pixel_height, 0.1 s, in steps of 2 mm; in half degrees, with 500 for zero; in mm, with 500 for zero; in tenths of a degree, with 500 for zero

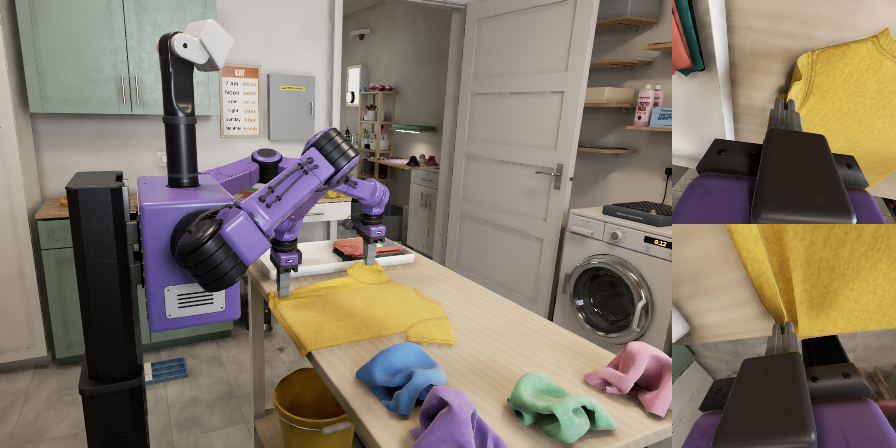R -132 484 1167, -4 100 8, 41 9 -91, 4. L 112 447 1333, 0 100 10, 40 9 -91, 4. Base. Camera 1357, 1 24 97, 100 -2 0

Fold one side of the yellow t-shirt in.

R284289441508500504497 L374256467509500500497 B500500500
